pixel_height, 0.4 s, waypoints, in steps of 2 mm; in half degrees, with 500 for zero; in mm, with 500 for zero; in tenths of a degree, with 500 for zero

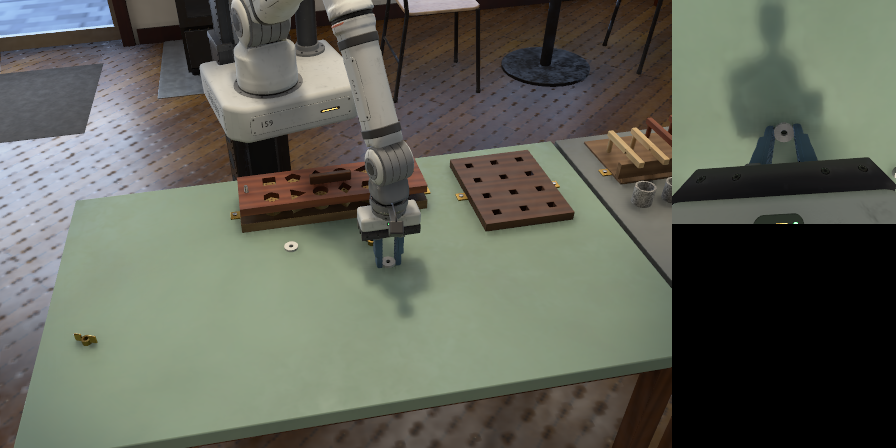R 67 850 964, 0 100 0, -99 0 -17, 26. Base. Camera 1642, -3 62 79, 100 4 0

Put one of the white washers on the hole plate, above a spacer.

R389217442500500500491 B500500500
